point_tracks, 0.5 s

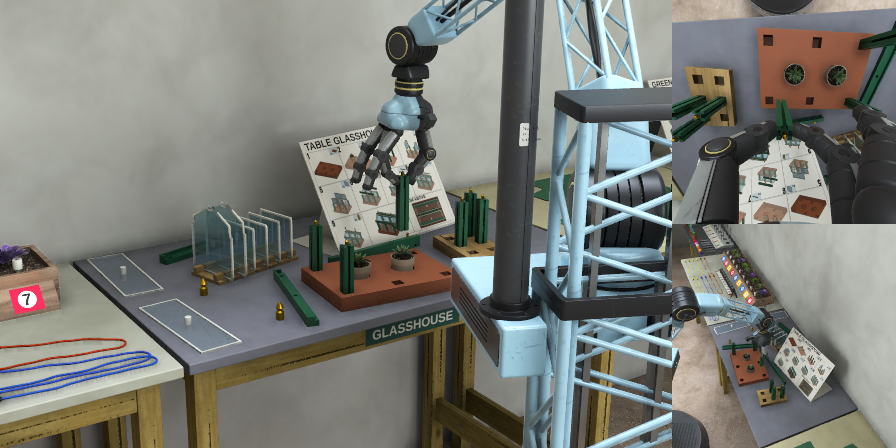R 143 -104 2204, -5 96 29, -91 8 -42, 14, tips 0 -19 174, 30 98 175, 0 18 177, -30 95 176. Base. Camera 792, -1 -95 -31
0: (405.6, 119.1, 2.170)
1: (408.7, 174.0, 2.211)
2: (394.9, 174.9, 2.197)
3: (0.000, -0.019, 0.174)
4: (0.030, 0.098, 0.175)
5: (0.000, 0.018, 0.177)
6: (-0.030, 0.095, 0.176)
base: (0.000, 0.000, 0.000)

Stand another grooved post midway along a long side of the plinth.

0: (402.6, 129.3, 2.059)
1: (402.1, 187.2, 2.097)
2: (393.4, 187.7, 2.088)
3: (0.000, 0.011, 0.158)
4: (0.030, 0.094, 0.176)
5: (0.000, -0.028, 0.148)
6: (-0.030, 0.094, 0.176)
